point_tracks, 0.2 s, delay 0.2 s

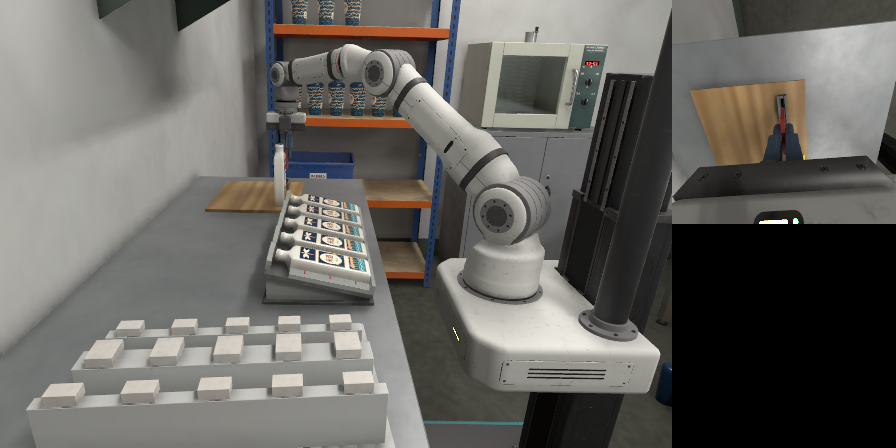R -147 -207 1323, -3 94 34, 100 2 2, 4. Base. Camera 383, 2 -94 -35
0: (285.2, 111.9, 1.282)
1: (281.5, 153.1, 1.323)
2: (289.6, 153.3, 1.324)
base: (0.000, 0.000, 0.000)

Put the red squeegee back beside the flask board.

0: (284.3, 122.4, 1.294)
1: (281.2, 162.9, 1.335)
2: (288.0, 163.1, 1.336)
